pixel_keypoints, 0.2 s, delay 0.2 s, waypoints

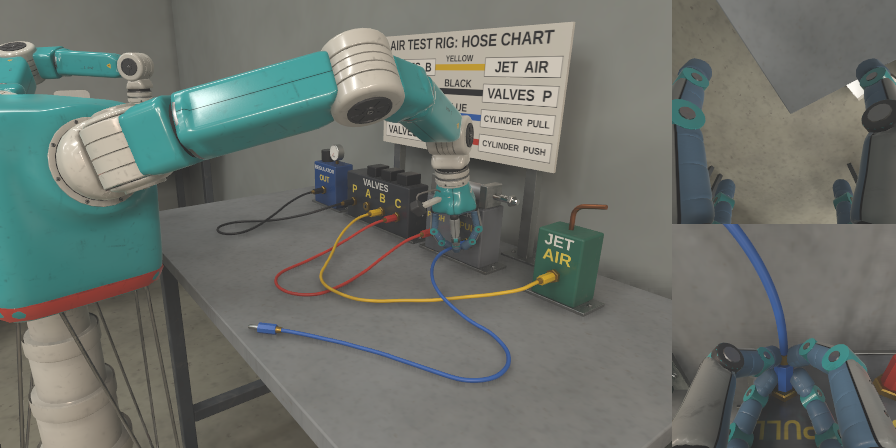R 230 39 929, 15 90 40, 21 -42 88, 13, tips 0 -11 121, 11 0 121, 0 16 122, -15 0 122. L -498 -191 1280, 1 95 32, 74 21 -64, 126, tips 0 73 123, 73 0 123, 0 -73 123, -73 0 123. Base. Camera 385, -1 -95 -31

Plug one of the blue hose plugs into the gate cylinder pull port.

R620441506623531513623523500t500531472i461500457m500457456r542500456 L307322502327396501300387501 B500500500
